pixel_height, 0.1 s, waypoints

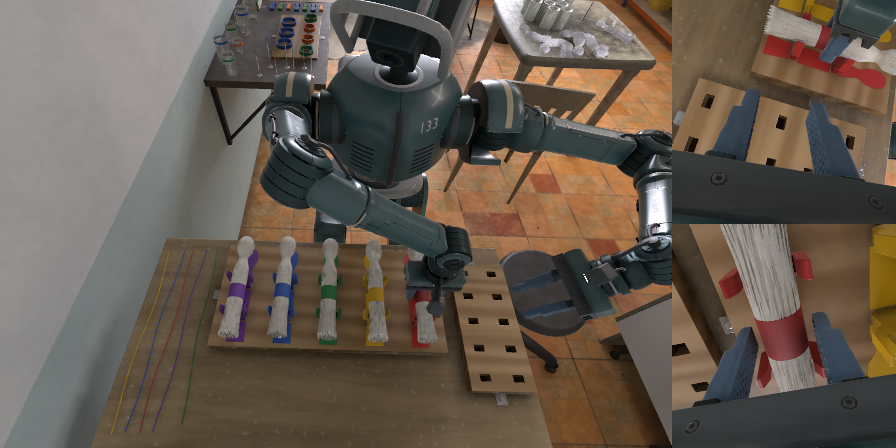R 211 704 291, -1 100 0, -100 -1 2, 46. L 373 594 234, -70 71 -5, -7 0 100, 39. Base. Camera 771, 2 83 56, 100 -2 0

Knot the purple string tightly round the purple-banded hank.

R424289090500500500500 L524300177 B500500500
